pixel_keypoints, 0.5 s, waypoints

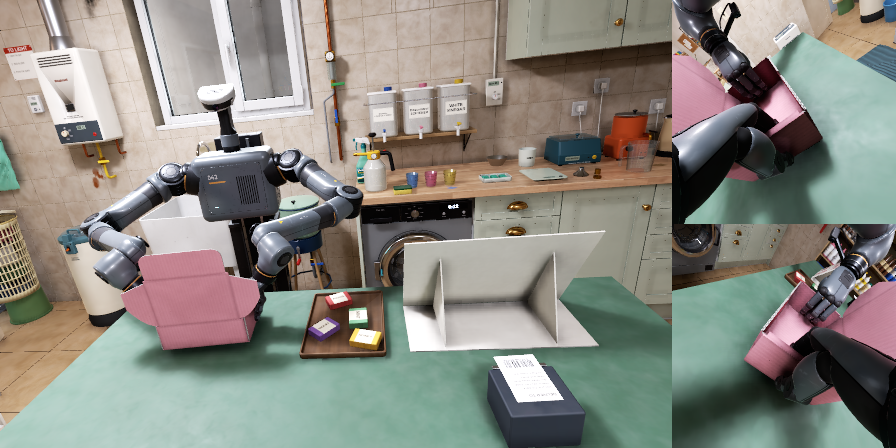R -452 280 1038, 7 94 34, 100 -7 -1, 3, tips 17 40 121, 25 59 124, 6 60 124, -14 60 120. L -229 257 1036, 13 93 36, 99 -14 -1, 3, tips 17 -39 122, 25 -58 124, 6 -59 122, -14 -60 120. Base. Camera 614, -10 -93 -35

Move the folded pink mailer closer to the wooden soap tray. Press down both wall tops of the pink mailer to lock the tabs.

R333604481340661481345661482t505530484i498479491m500490495r500495498 L415590487427647488422647487t505473487i499518492m500511494r499503499 B500500500
